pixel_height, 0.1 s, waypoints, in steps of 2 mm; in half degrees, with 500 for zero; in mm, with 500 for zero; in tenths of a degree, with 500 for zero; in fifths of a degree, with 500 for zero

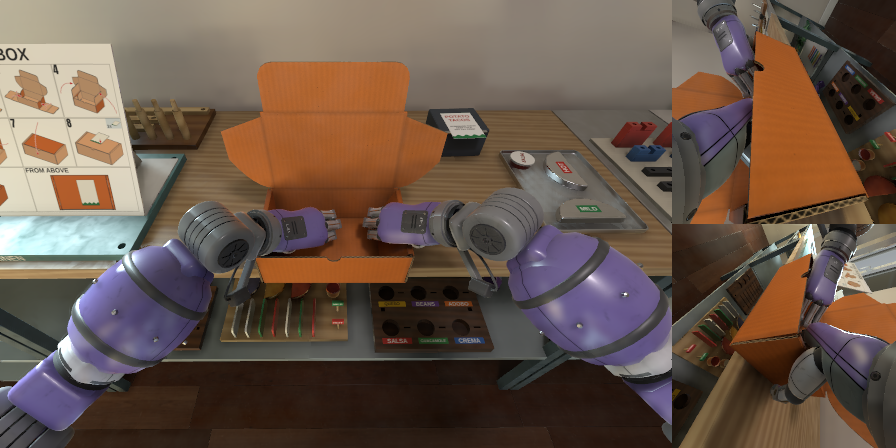R 111 433 367, 9 80 60, -99 -1 17, 44, tips 15 21 123, 21 82 125, 4 79 125, -12 81 122. L -57 446 368, -8 80 60, -97 6 -22, 77, tips 9 0 124, 18 -92 125, 4 -93 125, -12 -94 122. Base. Head 0 48. Camera 1301, 0 74 67, 100 0 0

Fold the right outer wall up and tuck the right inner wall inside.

R396232434499501487477t500507499i500494500m500494499r500499500 L304240422497500501497t506497501i503500501m500501500r500500500 B500501501 E501500
